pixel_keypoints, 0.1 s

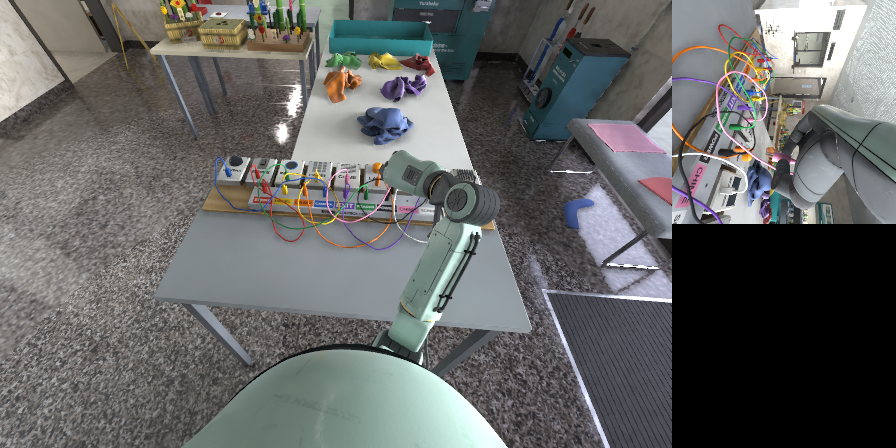R 173 -128 733, 23 -25 94, -90 -43 11, 1, tips 23 41 128, 24 67 130, 8 54 76, -14 52 67. Base. Camera 678, 0 -63 -77

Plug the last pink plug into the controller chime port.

R575431555577420544572418543t502516492i503486492m500500500r500500500 B500500500
